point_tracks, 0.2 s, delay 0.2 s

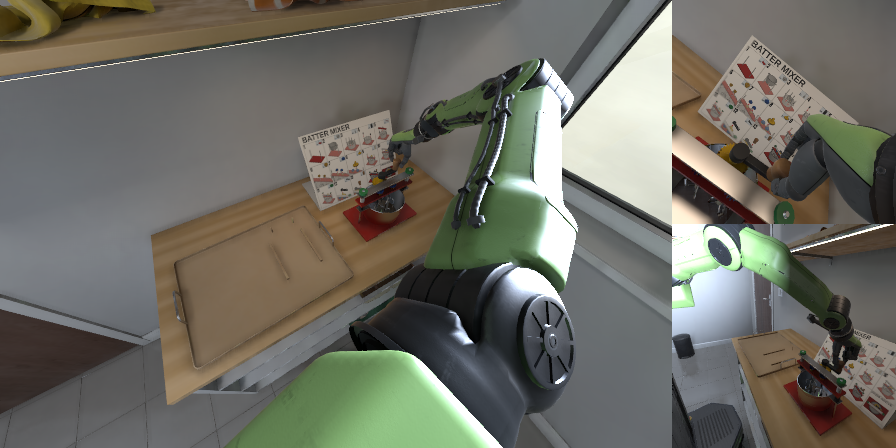R 218 -225 804, 2 62 79, -58 -63 51, 17, tips 14 24 124, 15 68 125, 7 45 70, -10 41 62. Base. Head -41 53. Camera 725, 0 -61 -80
0: (403.3, 128.7, 0.709)
1: (399.7, 162.9, 0.794)
2: (392.2, 157.8, 0.813)
3: (0.014, 0.024, 0.124)
4: (0.015, 0.068, 0.125)
5: (0.007, 0.045, 0.070)
6: (-0.010, 0.041, 0.062)
base: (0.000, 0.000, 0.000)
head: (-0.713, 0.919)

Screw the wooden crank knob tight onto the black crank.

0: (403.4, 128.6, 0.709)
1: (398.7, 162.2, 0.797)
2: (393.2, 158.4, 0.811)
3: (-0.003, 0.032, 0.124)
4: (0.032, 0.061, 0.125)
5: (0.007, 0.045, 0.069)
head: (-0.711, 0.919)
